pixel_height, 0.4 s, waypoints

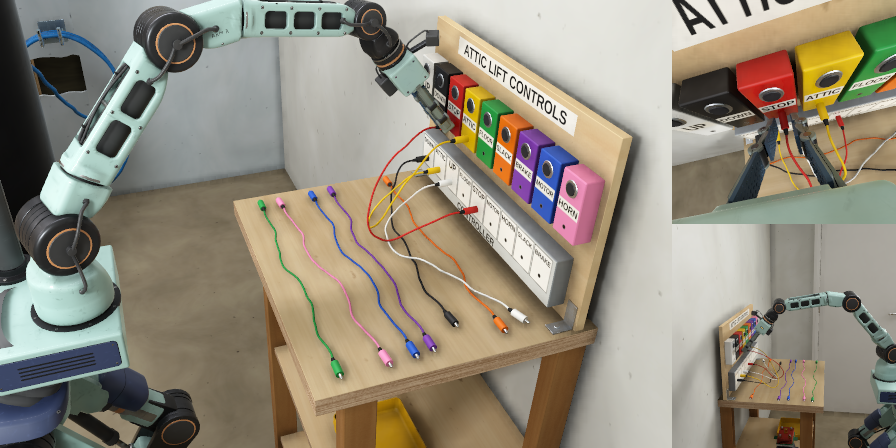R 210 605 1295, 58 79 20, 32 0 -95, 25. Base. Camera 823, 0 55 83, 100 0 0

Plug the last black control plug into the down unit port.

R404129222500526500500 B500500500
